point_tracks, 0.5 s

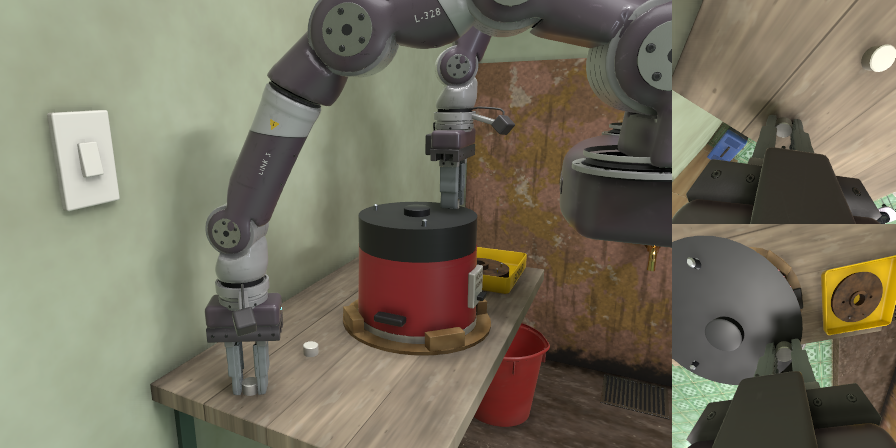R 205 -43 906, 3 97 25, 51 -24 83, 23. L -118 218 713, 3 97 26, 100 -3 0, 23. Base. Camera 402, -3 -97 -25
0: (453.1, 129.4, 0.876)
1: (447.3, 200.9, 0.889)
2: (455.1, 196.2, 0.924)
10: (242.9, 300.4, 0.682)
11: (264.9, 380.4, 0.713)
12: (233.9, 381.3, 0.713)
base: (0.000, 0.000, 0.000)

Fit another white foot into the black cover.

0: (452.6, 128.1, 0.876)
1: (445.2, 200.7, 0.881)
2: (456.6, 193.9, 0.932)
10: (242.8, 300.4, 0.682)
11: (256.5, 380.7, 0.713)
12: (242.0, 381.1, 0.713)
